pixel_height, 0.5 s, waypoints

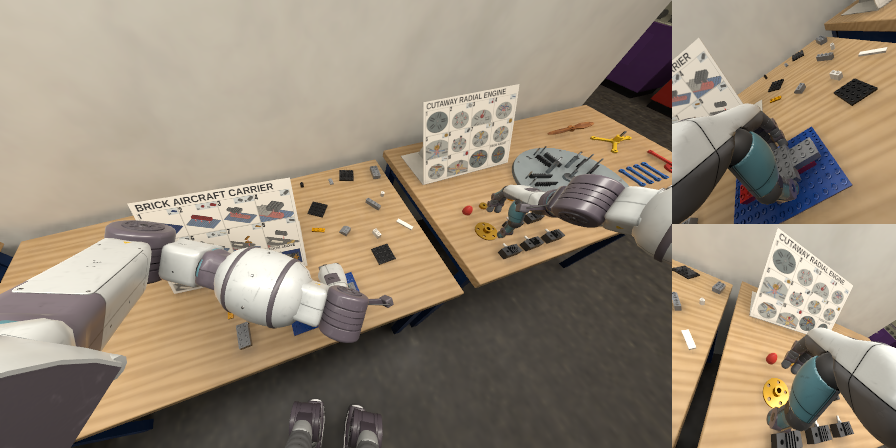R 495 582 430, 1 100 0, 12 0 99, 75, tips 22 10 153, 30 106 154, 6 106 154. L -2 687 240, 1 100 0, 33 0 -95, 58, tips 21 -18 153, 30 -97 154, 6 -97 154. Base. Camera 734, 0 81 58, 100 0 0

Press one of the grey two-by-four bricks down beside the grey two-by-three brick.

R495215161500500500501t500500500i500500500m500499500 L334290062500500500508t500505500i500495500m500495500 B500500500
